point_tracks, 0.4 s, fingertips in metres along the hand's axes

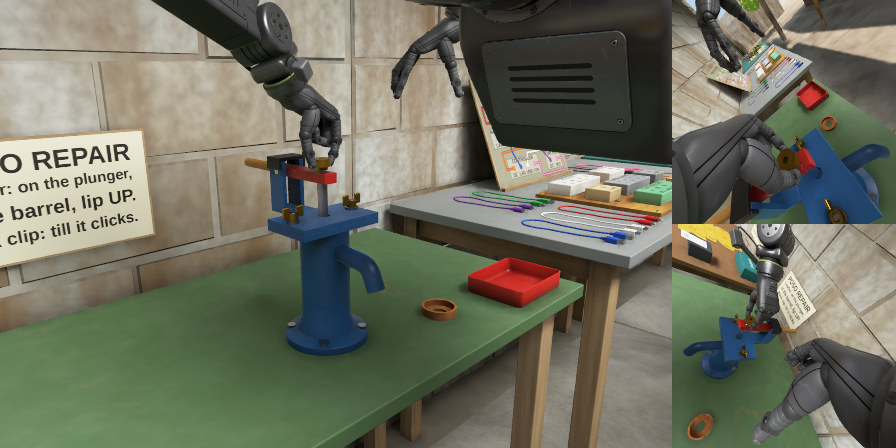R 151 -217 845, 2 96 27, -99 -2 15, 81, tips 13 -10 103, 18 89 104, 3 90 105, -11 90 102, -24 88 86. L -23 -98 787, 1 96 26, -71 19 -68, 13, tips 13 -22 104, 13 -59 105, 6 -36 55, -8 -34 50, -18 -33 45. Base. Camera 414, -2 -96 -27
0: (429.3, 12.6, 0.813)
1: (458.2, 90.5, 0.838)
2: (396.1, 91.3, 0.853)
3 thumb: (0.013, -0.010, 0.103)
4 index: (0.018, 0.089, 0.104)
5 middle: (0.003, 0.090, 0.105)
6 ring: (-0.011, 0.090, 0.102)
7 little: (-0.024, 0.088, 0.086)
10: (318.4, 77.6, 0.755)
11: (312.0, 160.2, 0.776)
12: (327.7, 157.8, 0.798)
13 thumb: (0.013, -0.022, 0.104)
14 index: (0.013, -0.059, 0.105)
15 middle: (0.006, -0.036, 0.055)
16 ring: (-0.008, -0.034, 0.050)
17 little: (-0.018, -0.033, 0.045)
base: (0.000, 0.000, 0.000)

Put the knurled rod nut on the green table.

0: (429.4, 13.1, 0.815)
1: (458.3, 90.8, 0.839)
2: (396.3, 91.6, 0.854)
10: (319.0, 77.2, 0.755)
11: (319.8, 159.6, 0.777)
12: (322.8, 157.7, 0.796)
13 thumb: (0.013, -0.035, 0.101)
14 index: (0.015, -0.044, 0.102)
15 middle: (0.006, -0.037, 0.053)
16 ring: (-0.008, -0.035, 0.048)
17 little: (-0.018, -0.034, 0.043)
